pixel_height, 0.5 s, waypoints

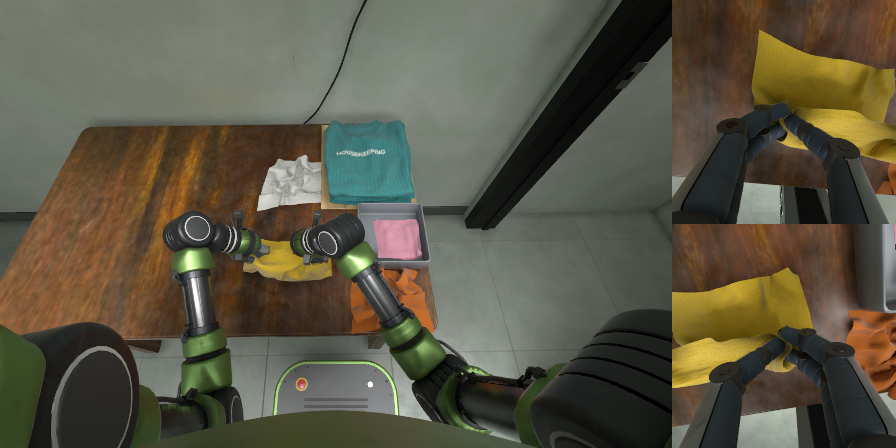R -60 752 334, 1 98 20, 99 2 -13, 0, tips 0 -7 145, 12 5 147, -12 3 147. L -219 752 336, 1 98 20, 100 -2 8, 0, tips 0 9 146, 12 -4 147, -12 -4 147. Base. Head 0 60. Camera 859, 0 87 50, 100 0 0

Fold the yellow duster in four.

R313247088496498498500t500513494i500491496m500489495 L255246088496503502500t500487494i500509496m500509496 B500500500 E501500
